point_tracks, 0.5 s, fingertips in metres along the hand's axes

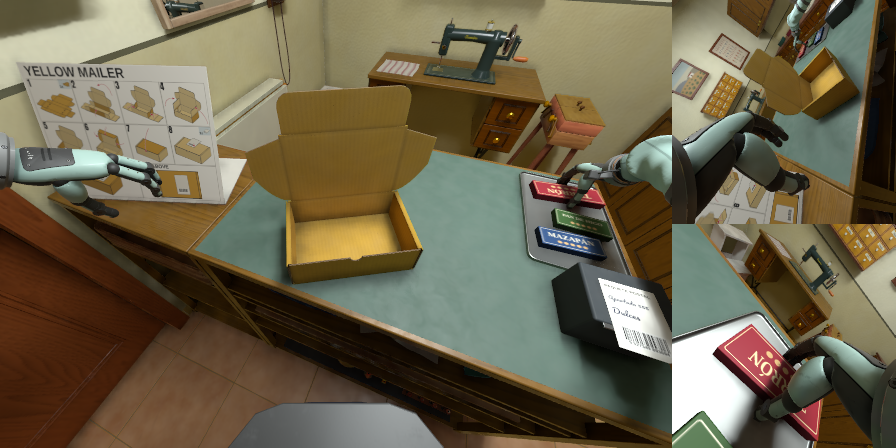R 594 -79 625, 0 63 78, 26 -75 61, 69, tips 13 -1 105, 17 81 106, 3 80 105. L -303 -35 362, 5 43 90, -82 53 -21, 52, tips 12 -7 105, 18 -71 105, 4 -72 105. Base. Head 0 40. Camera 450, 0 -63 -77
0: (605.4, 152.8, 0.532)
1: (570.9, 204.7, 0.598)
2: (559.9, 181.4, 0.652)
3 thumb: (0.013, -0.001, 0.105)
4 index: (0.017, 0.081, 0.106)
5 middle: (0.003, 0.080, 0.105)
10: (40.0, 140.2, 0.253)
11: (107.3, 212.0, 0.354)
12: (155.6, 187.1, 0.370)
13 thumb: (0.012, -0.007, 0.105)
14 index: (0.018, -0.071, 0.105)
15 middle: (0.004, -0.072, 0.105)
base: (0.000, 0.000, 0.000)
head: (-0.002, 0.698)

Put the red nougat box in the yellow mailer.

0: (604.8, 153.5, 0.533)
1: (569.3, 202.7, 0.605)
2: (560.5, 184.1, 0.648)
3 thumb: (0.013, 0.010, 0.106)
4 index: (0.017, 0.073, 0.106)
5 middle: (0.003, 0.074, 0.105)
10: (39.3, 140.0, 0.253)
11: (106.8, 212.0, 0.354)
12: (155.3, 186.9, 0.369)
13 thumb: (0.012, -0.006, 0.104)
14 index: (0.018, -0.072, 0.105)
head: (0.000, 0.697)
